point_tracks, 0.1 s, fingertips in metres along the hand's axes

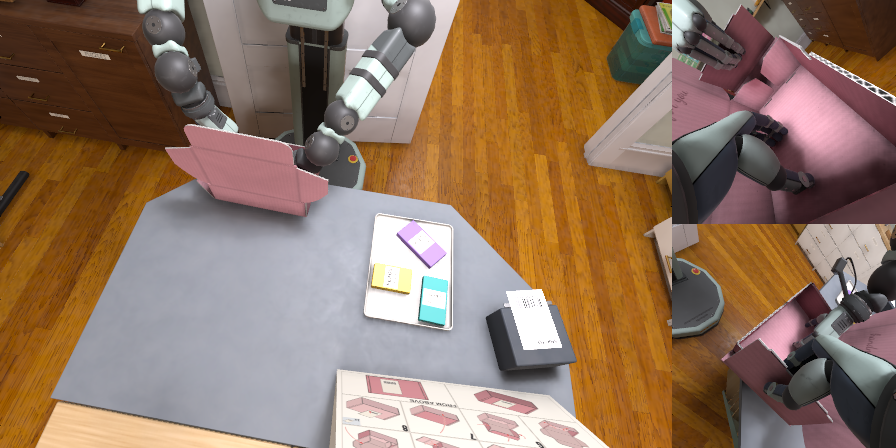R -270 -187 832, -40 37 84, 90 35 27, 2, tips 13 21 103, 17 35 102, 3 35 103, -10 38 102. L -135 -89 893, -6 47 88, 100 6 4, 62, tips 14 -1 104, 18 -75 105, 4 -75 105, -11 -76 102. Base. Camera 765, 5 -47 -88
0: (225.6, 109.6, 0.731)
1: (213.7, 140.3, 0.829)
2: (223.0, 144.2, 0.835)
3 thumb: (0.013, 0.021, 0.103)
4 index: (0.017, 0.035, 0.102)
5 middle: (0.003, 0.035, 0.103)
6 ring: (-0.010, 0.038, 0.102)
10: (276.5, 156.9, 0.787)
11: (296.9, 188.2, 0.894)
12: (264.0, 186.1, 0.891)
13 thumb: (0.014, -0.001, 0.104)
14 index: (0.018, -0.075, 0.105)
15 middle: (0.004, -0.075, 0.105)
16 ring: (-0.011, -0.076, 0.102)
base: (0.000, 0.000, 0.000)

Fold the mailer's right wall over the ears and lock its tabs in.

0: (208.3, 100.9, 0.714)
1: (206.1, 136.6, 0.818)
2: (216.5, 140.0, 0.821)
3 thumb: (0.013, 0.019, 0.103)
4 index: (0.017, 0.037, 0.103)
5 middle: (0.003, 0.038, 0.103)
6 ring: (-0.010, 0.042, 0.102)
10: (278.2, 160.8, 0.799)
11: (297.7, 190.9, 0.907)
12: (266.1, 188.8, 0.904)
13 thumb: (0.012, -0.004, 0.104)
14 index: (0.018, -0.076, 0.105)
15 middle: (0.003, -0.074, 0.105)
